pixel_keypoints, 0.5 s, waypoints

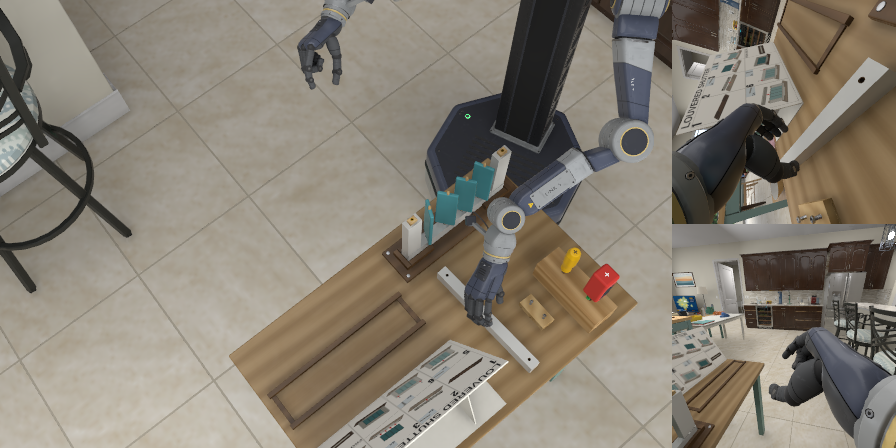R -27 -319 1707, 12 96 25, -81 24 -53, 30, tips 15 16 124, 15 78 125, 7 43 74, -10 40 66, -21 39 59. L 352 194 1759, 38 73 58, 76 -60 26, 50, tips 15 -14 124, 21 -79 125, 4 -80 125, -12 -80 122, -27 -82 109. Base. Camera 1779, -8 -41 -91

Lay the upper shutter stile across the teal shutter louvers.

R480204500495283499479287501t500500500i500500500m500500499r500500500l500500499 L631586530659623525636653526t500500500i500500500m500500500r500500500l500500500 B500500500
